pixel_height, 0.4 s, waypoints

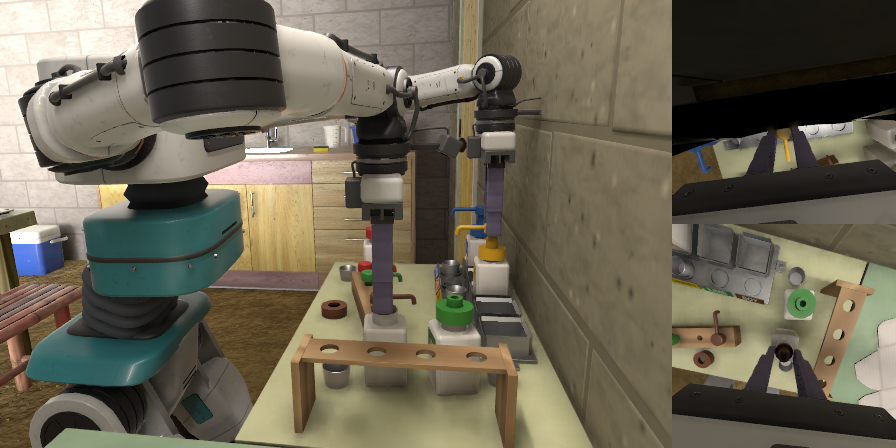R 54 241 600, 0 100 0, -9 0 -100, 34. L 269 209 833, 1 100 -1, -17 0 -99, 26. Base. Camera 359, -1 23 97, 100 3 0

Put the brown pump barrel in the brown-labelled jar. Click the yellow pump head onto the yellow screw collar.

R378278143500492500516 L491234135501500501490 B500500500
